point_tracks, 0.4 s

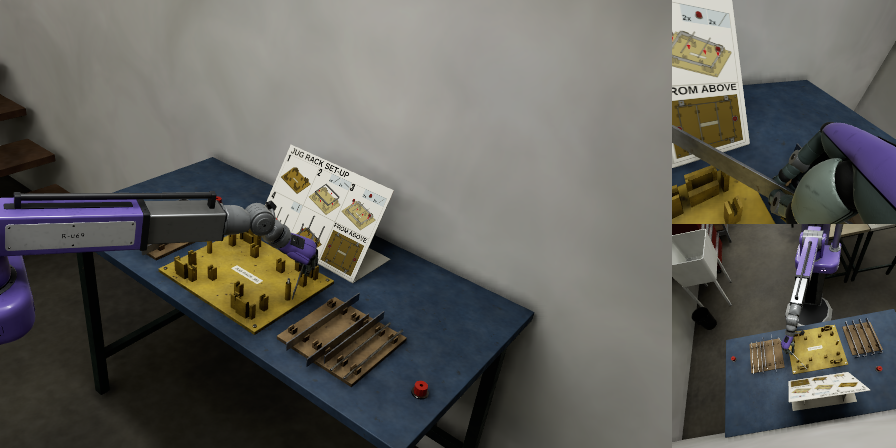R -89 106 1774, -4 59 80, 99 10 -2, 0, tips 16 43 121, 21 57 122, 4 55 123, -12 55 119, -27 62 107. Base. Camera 1105, 9 -86 -50
0: (302.7, 236.4, 1.677)
1: (299.0, 261.0, 1.774)
2: (306.2, 261.7, 1.773)
3: (0.016, 0.043, 0.121)
4: (0.021, 0.057, 0.122)
5: (0.004, 0.055, 0.123)
6: (-0.012, 0.055, 0.119)
7: (-0.027, 0.062, 0.107)
base: (0.000, 0.000, 0.000)

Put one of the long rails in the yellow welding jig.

0: (300.2, 223.6, 1.723)
1: (291.7, 248.8, 1.816)
2: (298.6, 248.2, 1.821)
3: (0.017, 0.059, 0.114)
4: (0.020, 0.047, 0.119)
5: (0.005, 0.049, 0.120)
6: (-0.012, 0.053, 0.118)
7: (-0.028, 0.064, 0.107)
